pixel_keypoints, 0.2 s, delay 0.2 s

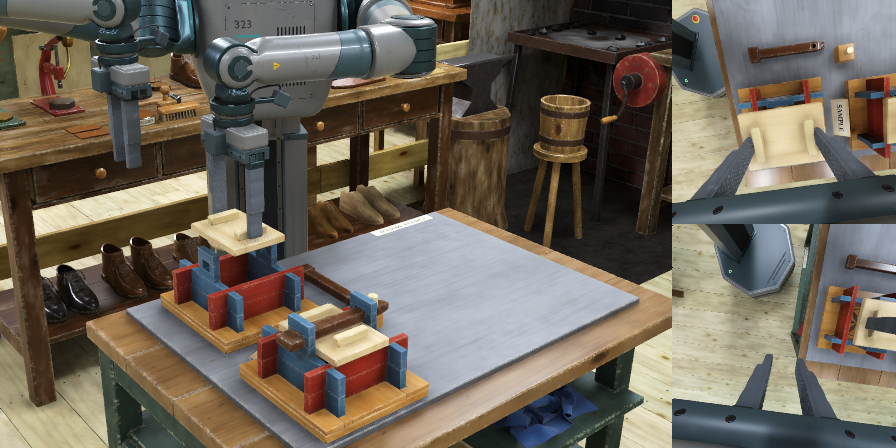R -359 -115 1543, -1 92 39, 62 31 -72, 36. L -162 -6 1464, -1 92 39, 62 31 -72, 93. Base. Camera 740, 1 -92 -38

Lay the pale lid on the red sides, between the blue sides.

R286297500 L399427511419544514385514508 B500500500
